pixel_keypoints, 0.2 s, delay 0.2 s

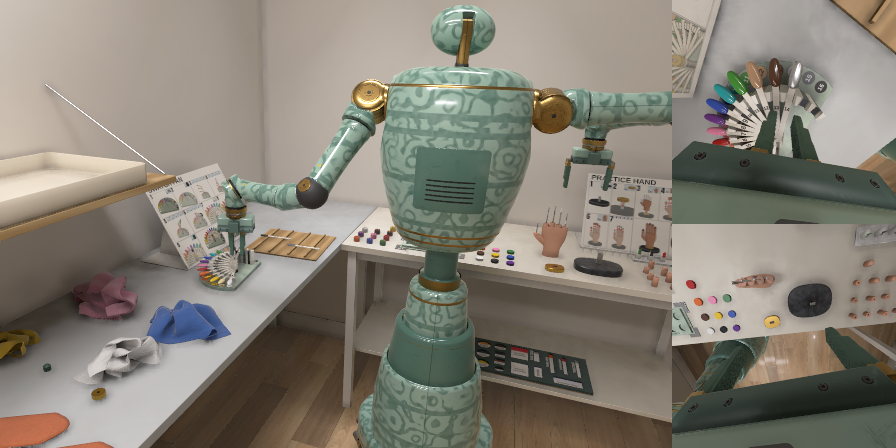R 822 -127 1551, -3 95 32, 97 10 -21, 110. L -321 88 1532, -4 94 33, 100 4 0, 21. Base. Camera 654, 2 -95 -32

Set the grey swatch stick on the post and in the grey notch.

R754387500 L401479498408531498396530497 B500500500
